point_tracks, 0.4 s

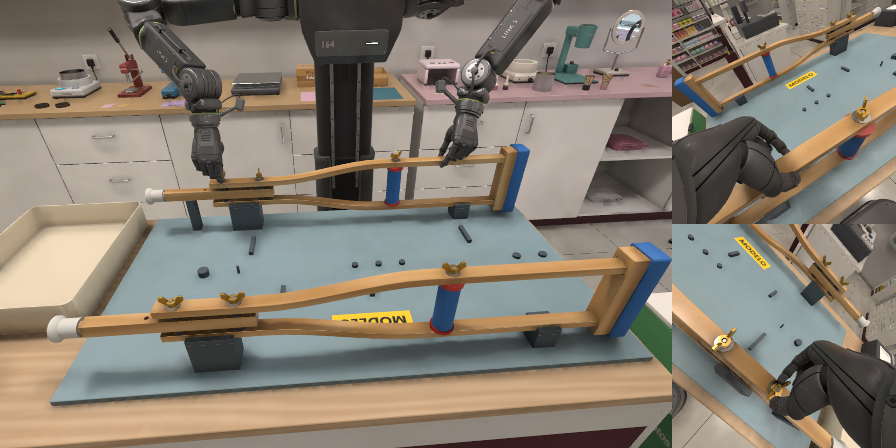R -274 -116 884, -2 62 79, 11 78 -61, 9, tips 10 24 104, 14 55 105, 5 37 61, -8 34 54, -18 33 49. L 260 -156 907, -34 67 66, -1 -71 71, 11, tips 13 -23 104, 15 -55 105, 5 -38 53, -8 -36 47, -19 -35 43. Base. Camera 551, -1 -83 -55
0: (207.3, 133.3, 0.789)
1: (220.3, 169.7, 0.893)
2: (219.3, 178.5, 0.875)
3: (0.010, 0.024, 0.104)
4: (0.014, 0.055, 0.105)
5: (0.005, 0.037, 0.061)
6: (-0.008, 0.034, 0.054)
7: (-0.018, 0.033, 0.049)
10: (470.2, 116.8, 0.827)
11: (440.4, 155.3, 0.918)
12: (443.0, 162.7, 0.896)
13: (0.013, -0.023, 0.104)
14: (0.015, -0.055, 0.105)
15: (0.005, -0.038, 0.053)
16: (-0.008, -0.036, 0.047)
17: (-0.019, -0.035, 0.043)
base: (0.000, 0.000, 0.000)

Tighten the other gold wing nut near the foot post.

0: (212.3, 124.6, 0.783)
1: (216.7, 163.2, 0.882)
2: (220.4, 172.1, 0.865)
3: (0.013, 0.022, 0.104)
4: (0.012, 0.057, 0.106)
5: (0.005, 0.037, 0.062)
6: (-0.008, 0.034, 0.055)
7: (-0.018, 0.034, 0.049)
10: (470.1, 117.0, 0.827)
11: (440.6, 156.6, 0.914)
12: (442.3, 161.4, 0.900)
13: (0.015, -0.049, 0.094)
14: (0.017, -0.030, 0.095)
16: (-0.009, -0.037, 0.047)
17: (-0.018, -0.035, 0.043)
